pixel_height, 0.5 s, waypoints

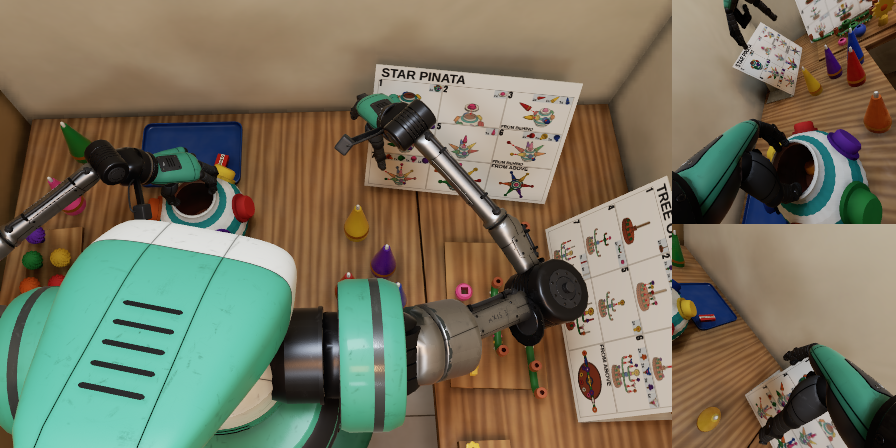R 59 1010 595, 1 100 0, -36 0 93, 96, tips 15 -12 123, 23 106 124, 6 106 125, -10 40 66, -21 39 60. L -290 1112 529, 0 100 0, -89 0 -45, 56, tips 16 -11 125, 24 -82 126, 7 -82 126, -10 -41 61, -22 -40 55. Base. Camera 1312, 0 92 38, 100 0 0

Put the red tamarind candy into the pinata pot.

Rt500500500i500500500m500500500r500501500l501500500 L188166221507517500494t500497500i499503500m500502500r500501505l501500503
